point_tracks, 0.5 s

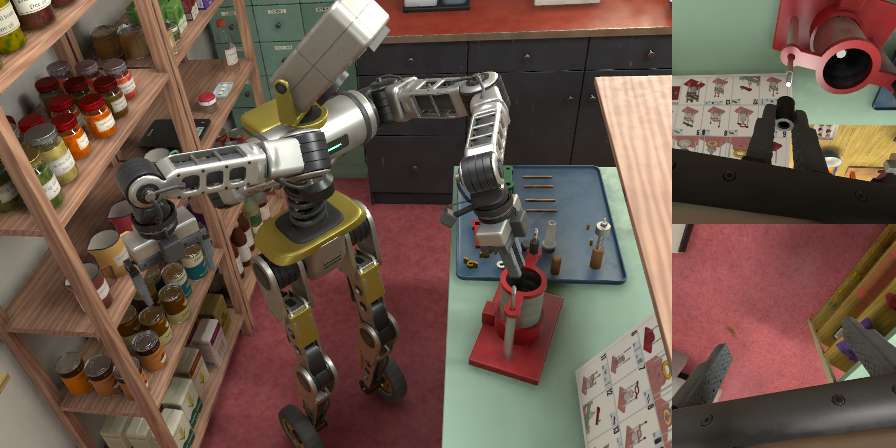R -268 95 1100, 11 75 65, 79 -46 40, 110. L 327 75 1171, 41 78 48, 44 -63 64, 17. Base. Camera 2031, -11 -75 -65
0: (157.5, 226.1, 1.022)
1: (143.3, 297.9, 1.075)
2: (211.1, 260.1, 1.126)
10: (495.6, 212.8, 1.114)
11: (517.5, 257.8, 1.183)
12: (512.3, 271.4, 1.159)
base: (0.000, 0.000, 0.000)

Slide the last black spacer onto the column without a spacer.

10: (495.1, 226.4, 1.135)
11: (516.3, 270.6, 1.203)
12: (511.8, 282.5, 1.182)
